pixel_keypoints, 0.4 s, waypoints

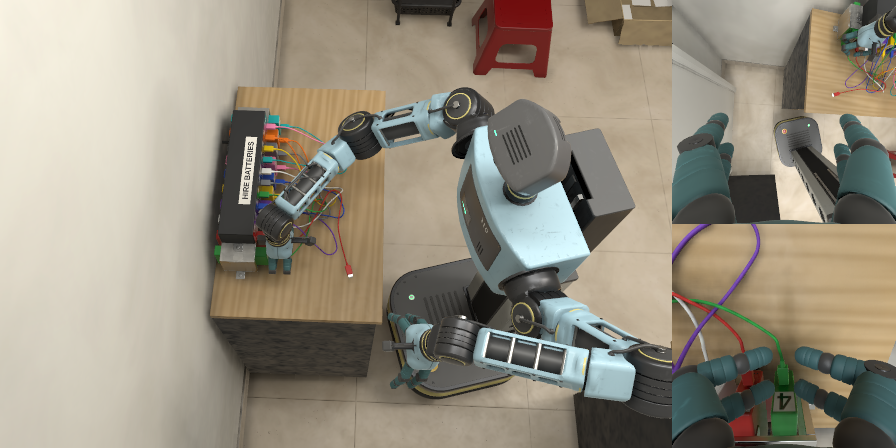R -139 85 1701, 1 40 91, -4 91 -40, 18, tips 19 -17 109, 19 17 109, -19 17 109, -19 -17 109. L 132 251 1287, -32 24 92, -1 -97 25, 112, tips 19 66 131, 19 -66 131, -19 -66 131, -19 66 131. Base. Camera 2435, -1 -40 -92

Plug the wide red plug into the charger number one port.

R453508462454523466459547464t500500500i500500500m500501500r500500500 L592680500564637500566737500 B500500500
